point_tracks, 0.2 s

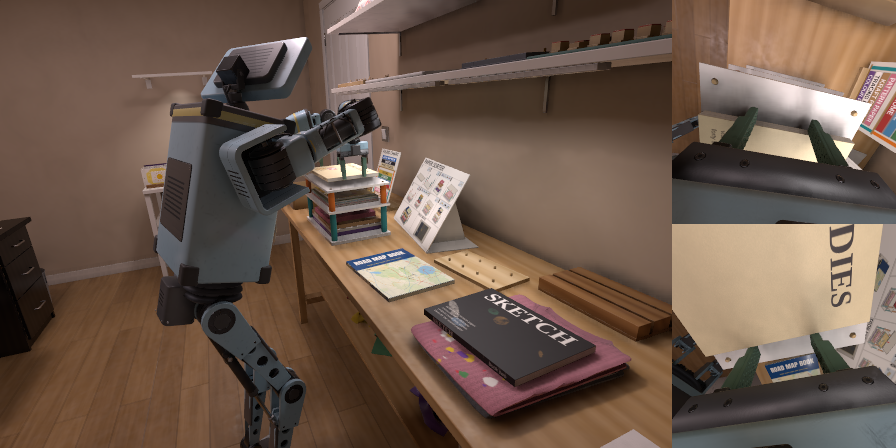R 70 -187 1458, 9 96 26, 94 -17 28, 70. L -25 -267 1730, 5 93 36, 95 -16 28, 71. Base. Camera 535, -7 -95 -31
0: (350.8, 142.0, 1.427)
1: (342.2, 175.5, 1.445)
2: (364.2, 172.5, 1.471)
10: (327.8, 137.1, 1.688)
11: (338.8, 162.8, 1.743)
12: (319.7, 165.2, 1.717)
base: (0.000, 0.000, 0.000)

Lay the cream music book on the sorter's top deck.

0: (349.2, 145.5, 1.433)
1: (340.8, 178.8, 1.457)
2: (362.7, 175.3, 1.481)
10: (328.8, 140.4, 1.684)
11: (340.2, 166.1, 1.736)
12: (321.1, 168.6, 1.712)
